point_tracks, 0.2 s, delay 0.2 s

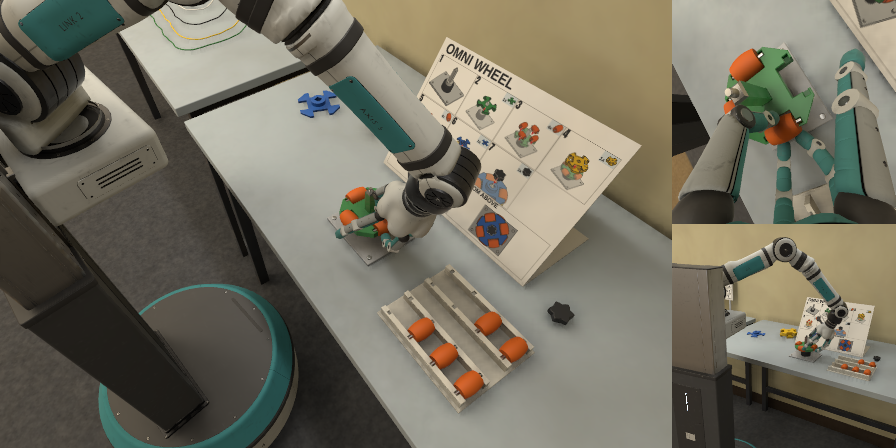R 98 2 824, -23 27 94, 51 85 -12, 30, tips 0 -23 147, 95 -30 143, 13 18 147, -13 18 147, -89 -29 145. Base. Camera 711, -5 -63 -77
0: (410.6, 204.8, 0.712)
1: (379.3, 213.1, 0.827)
2: (392.9, 235.1, 0.821)
3: (0.000, -0.023, 0.147)
4: (0.095, -0.030, 0.143)
5: (0.013, 0.018, 0.147)
6: (-0.013, 0.018, 0.147)
7: (-0.089, -0.029, 0.145)
base: (0.000, 0.000, 0.000)

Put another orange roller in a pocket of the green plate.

0: (410.8, 204.7, 0.711)
1: (378.9, 212.2, 0.827)
2: (393.6, 235.8, 0.820)
3: (0.000, -0.025, 0.147)
4: (0.096, -0.030, 0.143)
5: (0.014, 0.020, 0.147)
6: (-0.015, 0.020, 0.147)
7: (-0.090, -0.029, 0.145)
